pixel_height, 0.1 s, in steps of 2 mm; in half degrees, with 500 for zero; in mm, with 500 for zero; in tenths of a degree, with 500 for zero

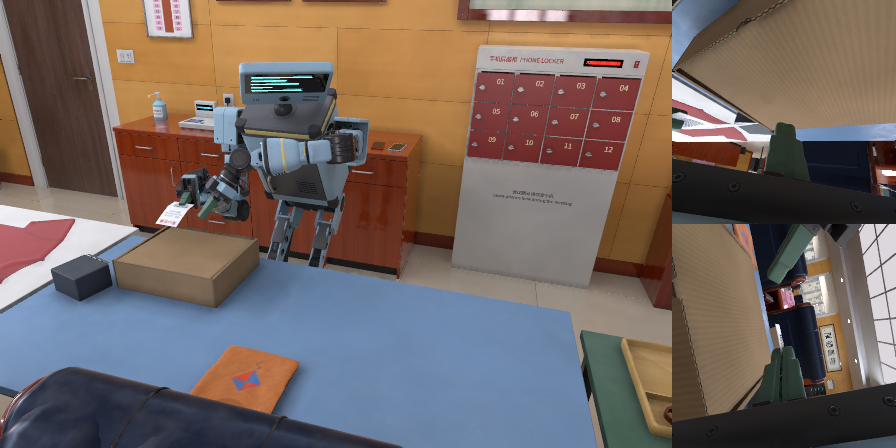R -499 592 1461, 1 8 -100, 0 -100 -8, 0. L -409 589 1368, -58 74 -36, 52 -1 -85, 0. Base. Camera 1536, 0 41 91, 100 -1 0

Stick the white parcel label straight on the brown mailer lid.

R182203472500500500499 L202214474500500500500 B514530500
